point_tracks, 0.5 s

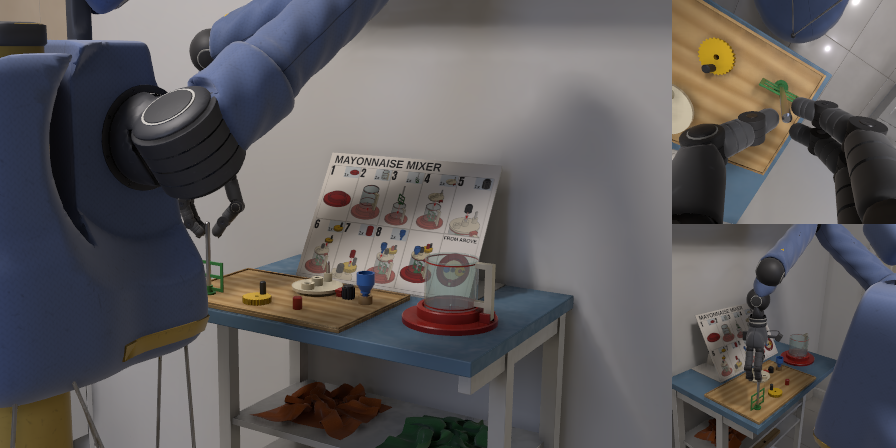R -257 6 1905, -6 98 17, -99 -8 12, 11, tips 0 -17 175, 15 17 177, -15 17 177. Camera 514, 0 -98 -19
0: (211.1, 167.5, 1.885)
1: (216.2, 226.8, 1.903)
2: (201.2, 225.5, 1.907)
3: (0.000, -0.017, 0.175)
4: (0.015, 0.017, 0.177)
5: (-0.015, 0.017, 0.177)

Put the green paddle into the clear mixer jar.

0: (211.2, 167.4, 1.885)
1: (216.2, 226.7, 1.903)
2: (201.4, 225.4, 1.907)
3: (0.000, -0.018, 0.176)
4: (0.015, 0.018, 0.178)
5: (-0.015, 0.011, 0.178)
